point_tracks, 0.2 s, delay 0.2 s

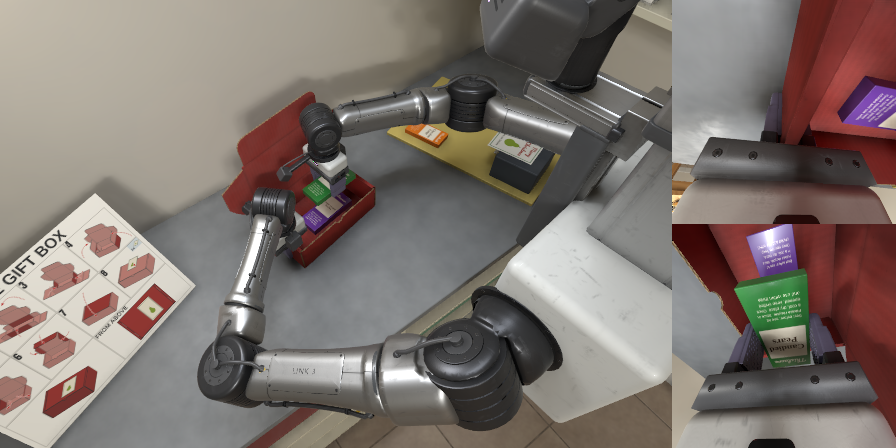R -17 -101 985, 9 55 83, -66 -59 46, 55. L -113 58 995, 8 55 83, 71 -62 34, 9. Base. Camera 880, -8 -55 -83
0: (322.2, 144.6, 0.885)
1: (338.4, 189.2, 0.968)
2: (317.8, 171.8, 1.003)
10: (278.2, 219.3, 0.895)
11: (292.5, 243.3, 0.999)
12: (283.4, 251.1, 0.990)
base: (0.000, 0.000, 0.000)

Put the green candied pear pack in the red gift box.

0: (316.8, 170.9, 0.931)
1: (331.7, 209.7, 1.016)
2: (313.8, 195.2, 1.045)
10: (278.0, 219.3, 0.894)
11: (291.0, 244.4, 0.998)
12: (284.8, 249.8, 0.991)
